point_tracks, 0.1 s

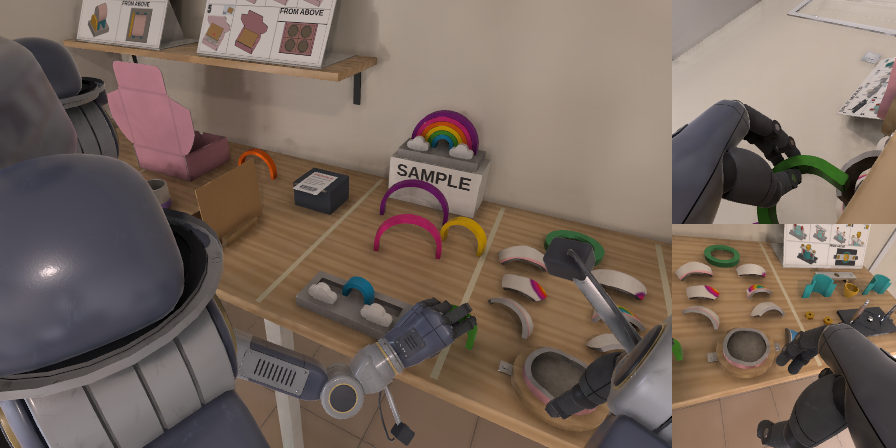R 252 171 401, -14 59 79, 92 -23 33, 58, tips 15 10 124, 24 84 126, 6 83 125, -10 40 66, -21 39 60. L 215 161 677, 73 -20 65, -43 61 67, 4, tips 17 -37 124, 25 -57 126, 6 -55 125, -10 -43 56, -22 -41 51. Base. Camera 576, -1 -84 -55
0: (684.5, 353.3, 0.306)
1: (556.2, 407.3, 0.388)
2: (611.3, 378.6, 0.414)
3: (0.015, 0.010, 0.124)
4: (0.024, 0.084, 0.126)
5: (0.006, 0.083, 0.125)
6: (-0.010, 0.040, 0.066)
7: (-0.021, 0.039, 0.060)
10: (419.1, 346.2, 0.600)
11: (456.6, 320.8, 0.685)
12: (465.6, 314.6, 0.669)
13: (0.017, -0.037, 0.124)
14: (0.025, -0.057, 0.126)
15: (0.006, -0.055, 0.125)
16: (-0.010, -0.043, 0.056)
17: (-0.022, -0.041, 0.051)
base: (0.000, 0.000, 0.000)

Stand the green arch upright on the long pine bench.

7: (-0.021, 0.039, 0.059)
10: (418.8, 349.2, 0.600)
11: (456.9, 321.5, 0.685)
12: (464.6, 316.8, 0.671)
13: (0.015, -0.066, 0.110)
14: (0.021, -0.042, 0.120)
15: (0.005, -0.042, 0.118)
17: (-0.021, -0.041, 0.051)
